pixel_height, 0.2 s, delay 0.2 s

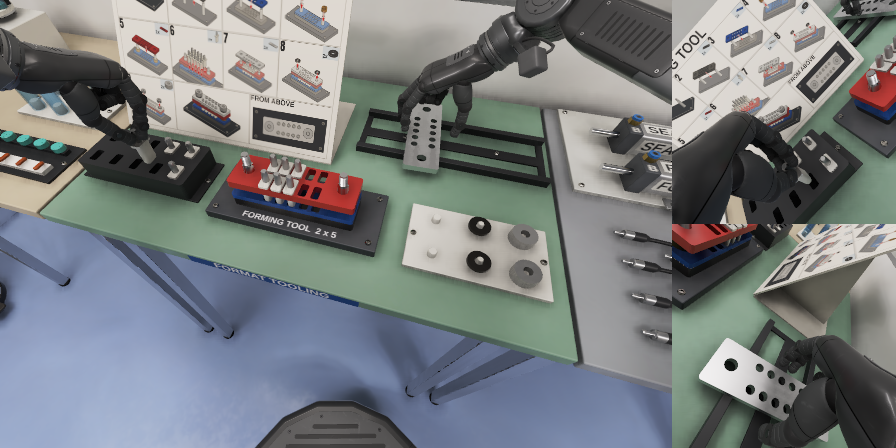R 171 353 467, 0 100 0, -96 0 28, 72, tips 15 3 124, 24 90 125, 6 90 125, -10 40 66, -22 39 60. L -289 284 361, 4 100 6, -52 8 -85, 1, tips 15 -38 124, 24 -52 125, 6 -56 125, -10 -41 61, -22 -40 55. Camera 395, 0 82 58, 100 0 0

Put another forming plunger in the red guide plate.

R429125042500500500499t500500500i500500500m500500500r500500500l500500500 L166108151500500500499t500497499i500501500m500503499r500501500l500500500
